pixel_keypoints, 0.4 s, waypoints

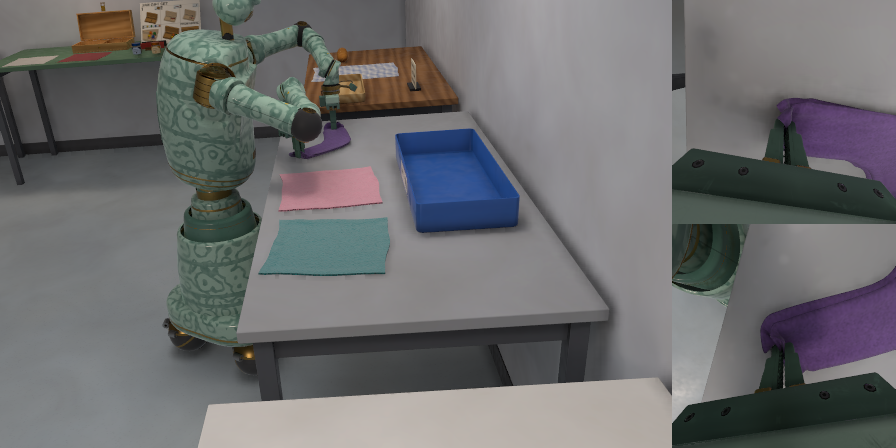R -119 -233 2128, 11 89 45, 78 -36 52, 5. L -9 -364 2384, 7 92 39, 8 38 -92, 4. Base. Camera 1510, -7 -90 -43

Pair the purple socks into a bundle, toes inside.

R466320505466375500469374499 L494302504497352502496351498 B500500500
